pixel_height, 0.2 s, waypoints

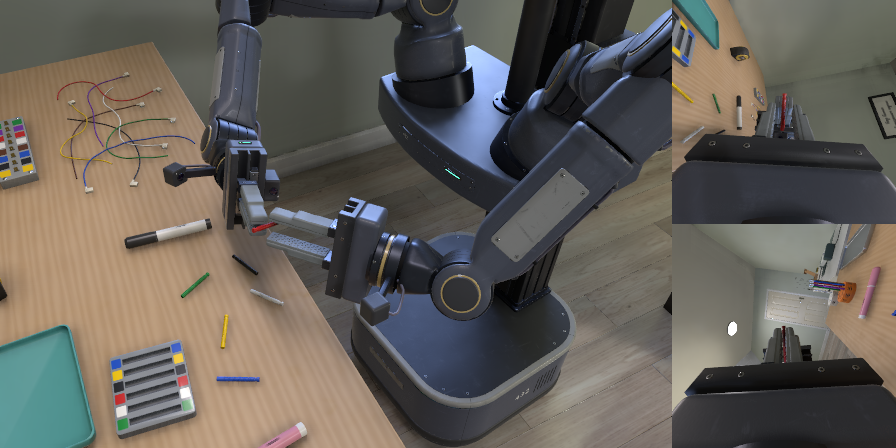R -95 510 549, 29 -18 -94, -14 96 -23, 5. L -67 511 537, -94 -6 34, 15 -96 23, 24. Camera 694, 0 68 73, 100 0 0

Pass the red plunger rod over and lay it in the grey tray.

R256221184500499502501 L278227183500500499500
